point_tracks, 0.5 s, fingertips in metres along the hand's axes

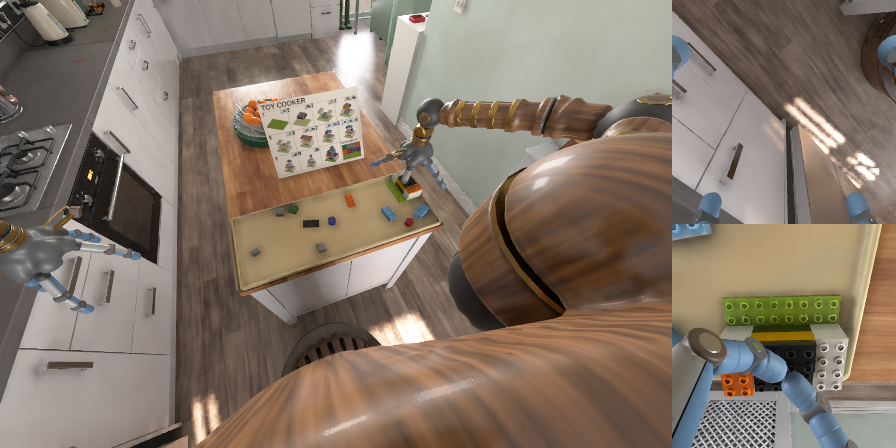R 288 -191 923, 0 52 85, 41 -78 48, 3, tips 0 -11 163, 144 0 159, 0 12 163, -146 0 158. L -684 131 624, 0 53 85, 91 -35 22, 195, tips 0 110 179, 110 0 179, 0 -110 179, -110 0 179. Camera 764, 0 -52 -85
0: (413.6, 153.7, 0.821)
1: (404.1, 178.4, 0.918)
2: (405.5, 174.7, 0.929)
3 thumb: (0.000, -0.011, 0.163)
4 index: (0.144, 0.000, 0.159)
5 middle: (0.000, 0.012, 0.163)
6 ring: (-0.146, 0.000, 0.158)
10: (41.6, 252.0, 0.522)
11: (132.3, 255.1, 0.648)
12: (43.3, 286.0, 0.601)
13 thumb: (0.000, 0.110, 0.179)
14 index: (0.110, 0.000, 0.179)
15 middle: (0.000, -0.110, 0.179)
16 ring: (-0.110, 0.000, 0.179)

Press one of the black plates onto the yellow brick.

0: (413.5, 154.0, 0.822)
1: (404.1, 178.5, 0.920)
2: (405.3, 175.1, 0.929)
3 thumb: (0.000, -0.006, 0.161)
4 index: (0.141, 0.000, 0.162)
5 middle: (0.000, 0.005, 0.161)
6 ring: (-0.141, 0.000, 0.162)
10: (41.5, 252.2, 0.522)
11: (132.3, 255.2, 0.648)
12: (43.2, 286.1, 0.600)
